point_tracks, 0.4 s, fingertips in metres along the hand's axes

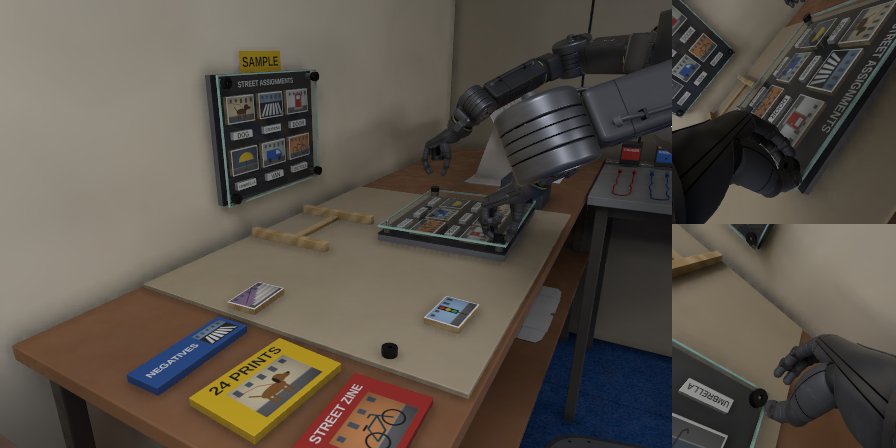R 267 -142 1302, 2 95 32, -78 -18 60, 26, tips 12 20 104, 20 58 105, 5 59 105, -8 34 55, -18 33 50. L 321 21 952, 2 95 32, 67 22 -71, 14, tips 13 -26 104, 20 -52 105, 5 -54 105, -8 -34 54, -18 -33 49. Base. Camera 394, -2 -95 -32
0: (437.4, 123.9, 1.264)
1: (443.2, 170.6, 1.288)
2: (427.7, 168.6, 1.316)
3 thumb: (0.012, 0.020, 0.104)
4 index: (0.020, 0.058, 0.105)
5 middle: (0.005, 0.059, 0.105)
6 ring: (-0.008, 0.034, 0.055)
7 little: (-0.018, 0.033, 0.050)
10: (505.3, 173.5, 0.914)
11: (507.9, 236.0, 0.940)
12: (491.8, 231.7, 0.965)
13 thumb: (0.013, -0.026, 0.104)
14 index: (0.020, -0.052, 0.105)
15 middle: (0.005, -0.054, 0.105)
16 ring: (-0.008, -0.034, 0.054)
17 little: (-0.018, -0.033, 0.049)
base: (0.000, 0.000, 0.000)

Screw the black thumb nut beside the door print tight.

0: (437.3, 124.0, 1.263)
1: (443.1, 170.7, 1.288)
2: (427.6, 168.6, 1.315)
10: (505.2, 173.8, 0.913)
11: (501.2, 236.1, 0.942)
12: (499.2, 232.6, 0.960)
13 thumb: (0.013, -0.044, 0.098)
14 index: (0.019, -0.045, 0.103)
15 middle: (0.005, -0.045, 0.102)
16 ring: (-0.008, -0.034, 0.051)
17 little: (-0.017, -0.033, 0.046)
